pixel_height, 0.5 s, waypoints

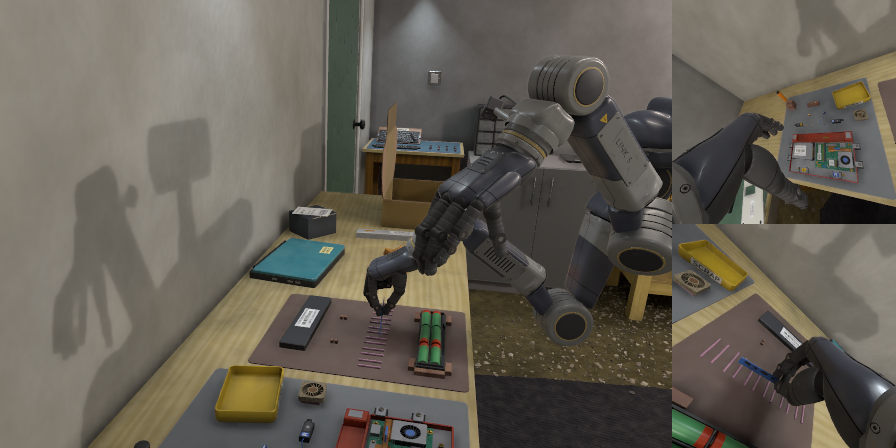R 105 507 985, -6 100 7, -98 -7 16, 0, tips 15 39 124, 24 51 125, 7 52 125, -10 41 57, -21 40 52. L 163 245 627, 0 100 0, 94 0 35, 96, tips 15 12 123, 21 -106 124, 4 -106 125, -13 -107 122, -28 -104 102. Base. Camera 572, 1 32 95, 100 -2 0

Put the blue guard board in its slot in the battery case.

R438316057508503492500t501510497i498495498m499496498r499502498l500502498 L461253327500500500500 B500500500
